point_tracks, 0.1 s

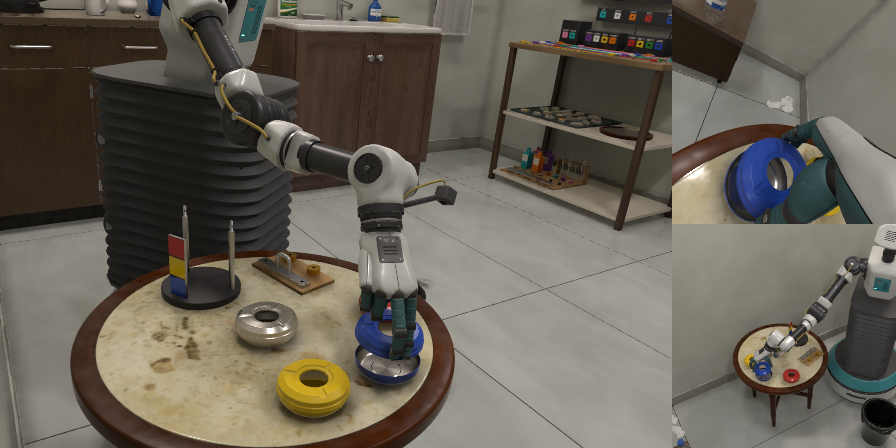R 79 148 836, -8 89 45, 18 46 -87, 91, tips 15 -6 124, 24 100 126, 6 101 125, -10 42 57, -22 41 51. Base. Camera 1030, 6 -92 -38
0: (400.8, 253.5, 0.782)
1: (380.2, 303.2, 0.885)
2: (400.4, 350.9, 0.788)
3: (0.015, -0.006, 0.124)
4: (0.024, 0.100, 0.126)
5: (0.006, 0.101, 0.125)
6: (-0.010, 0.042, 0.057)
7: (-0.022, 0.041, 0.051)
base: (0.000, 0.000, 0.000)

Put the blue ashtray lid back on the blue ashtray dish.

0: (402.2, 254.6, 0.780)
1: (382.7, 307.6, 0.876)
2: (400.5, 348.9, 0.792)
3: (0.016, 0.017, 0.126)
4: (0.023, 0.089, 0.128)
5: (0.006, 0.090, 0.126)
6: (-0.010, 0.042, 0.056)
